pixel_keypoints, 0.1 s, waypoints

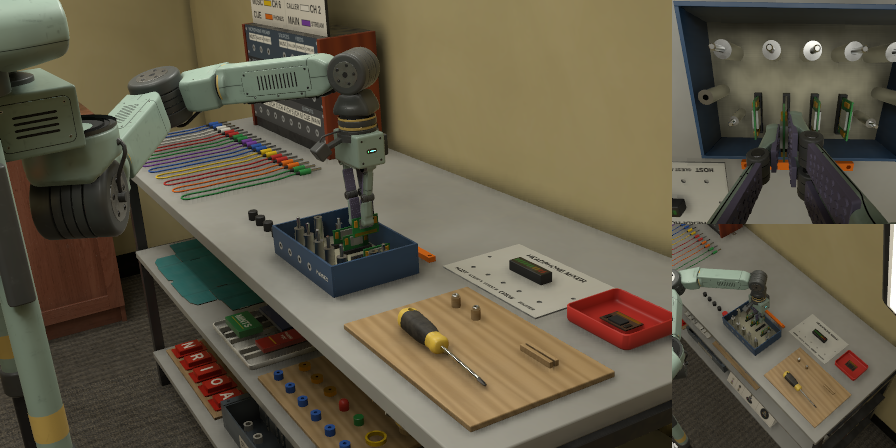R 48 -16 1460, 8 94 33, -46 -26 85, 7. Base. Camera 576, -8 -94 -34

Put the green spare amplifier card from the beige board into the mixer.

R522395505530499507524494503 B500500500
